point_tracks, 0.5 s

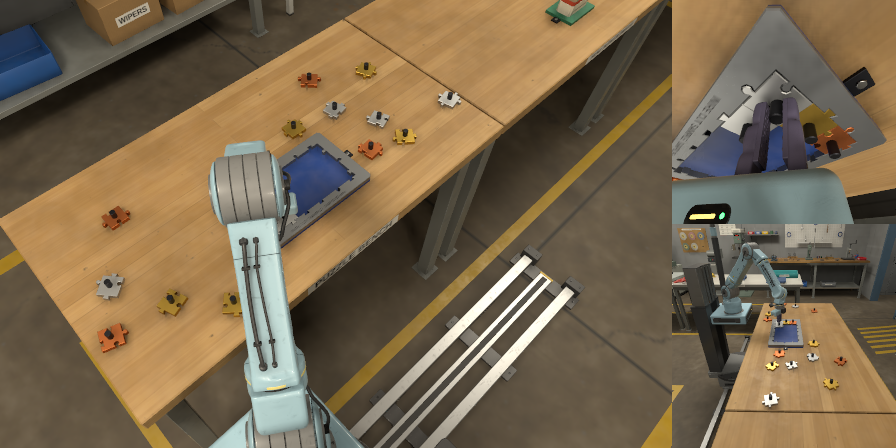R -165 3 1217, -1 55 83, -98 15 -11, 13. Base. Camera 1060, 1 -55 -84
0: (258.2, 193.4, 1.117)
1: (271.2, 223.1, 1.219)
2: (257.0, 225.2, 1.216)
base: (0.000, 0.000, 0.000)

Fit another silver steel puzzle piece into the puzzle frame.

0: (258.2, 193.5, 1.118)
1: (274.0, 222.8, 1.220)
2: (254.2, 225.8, 1.215)
